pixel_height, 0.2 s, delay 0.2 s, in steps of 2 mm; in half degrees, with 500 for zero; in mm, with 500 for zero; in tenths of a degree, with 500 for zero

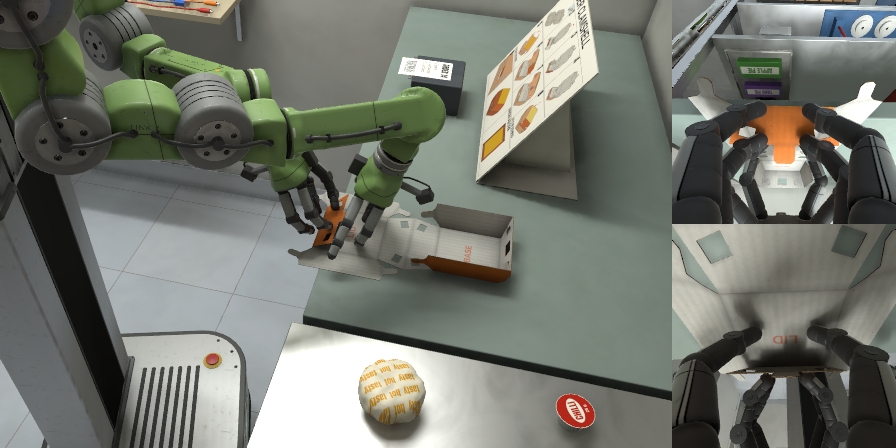R 55 744 805, -32 94 8, -24 0 -97, 43, tips 19 -29 146, 18 30 147, -18 99 132, -18 -99 132. L -1 739 816, 47 87 -11, 23 0 97, 34, tips 18 25 146, 18 -25 147, -18 -25 147, -18 25 146. Base. Camera 1616, 2 68 73, 100 -3 0

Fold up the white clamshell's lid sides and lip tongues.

R352225433500500501500t500500500i500500501m500500500r500501500 L295218429494500472501t500500501i500500500m500500500r500500501 B500500500
